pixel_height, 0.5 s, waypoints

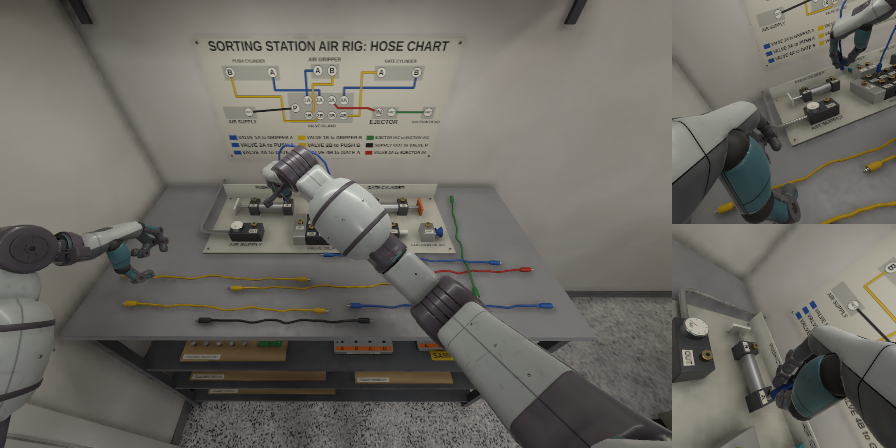R -163 532 670, 9 93 35, -66 -21 72, 0, tips 20 49 152, 35 72 156, 9 60 152. L -452 543 409, 28 96 5, -2 5 -100, 35, tips 24 -20 140, 23 -97 141, 8 -54 93. Base. Head 0 45. Camera 664, 0 71 71, 100 0 0

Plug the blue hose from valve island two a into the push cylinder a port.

R287186114501500500500t504521492i496485494m499494496 L155263116500500503501t500500500i500499500m501500500
